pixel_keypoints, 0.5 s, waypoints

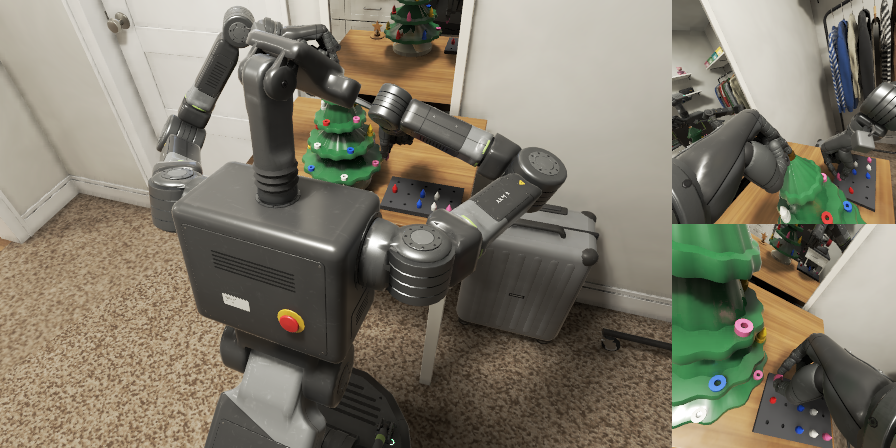R 126 -179 1125, -9 65 75, 47 -64 61, 1, tips 15 35 124, 16 56 126, 6 45 63, -10 42 56, -22 42 51. L -3 -355 1037, 62 65 44, -75 66 8, 0, tips 21 -44 80, 17 -50 125, 6 -44 74, -10 -40 66, -22 -39 60. Base. Camera 1596, -7 -71 -70

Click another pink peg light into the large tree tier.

R557330504547393505550388501t502515495i502485494m500500500r500500500l501499501 L464200501495271501502262502t499500500i501505498m500500500r500500500l500500500 B500500500
